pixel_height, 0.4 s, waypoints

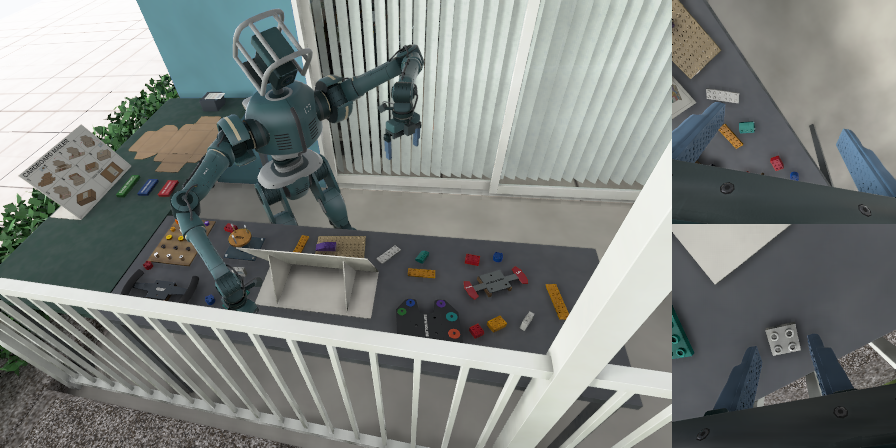R -436 1091 661, 0 100 1, 84 0 -54, 46. L 131 790 1115, -2 100 -1, 84 2 54, 110. Base. Camera 1129, -9 71 70, 99 13 0

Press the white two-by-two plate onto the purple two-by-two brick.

R250323015500499500489 L401148339500500501500 B500500500
